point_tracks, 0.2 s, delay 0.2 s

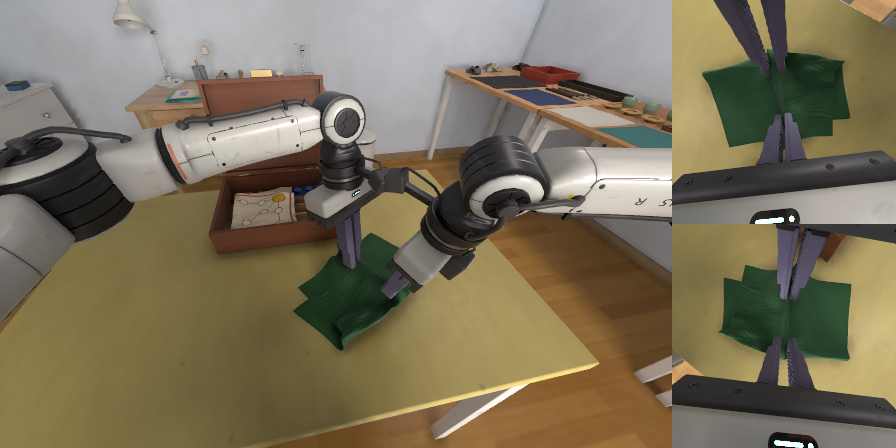R 100 108 440, -20 58 79, 70 -48 53, 12. L 31 67 488, 11 81 58, -70 48 -53, 4. Base. Head 0 42. Camera 432, 0 -74 -67
0: (425.3, 250.7, 0.346)
1: (386.7, 290.5, 0.432)
2: (397.5, 279.2, 0.449)
10: (345.2, 205.0, 0.418)
11: (346.6, 261.2, 0.482)
12: (355.0, 254.2, 0.495)
base: (0.000, 0.000, 0.000)
head: (-0.001, 0.731)

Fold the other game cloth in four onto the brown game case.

0: (428.7, 240.9, 0.337)
1: (389.9, 284.1, 0.423)
2: (398.1, 274.5, 0.438)
10: (344.8, 196.0, 0.406)
11: (347.3, 254.3, 0.470)
12: (354.0, 248.3, 0.481)
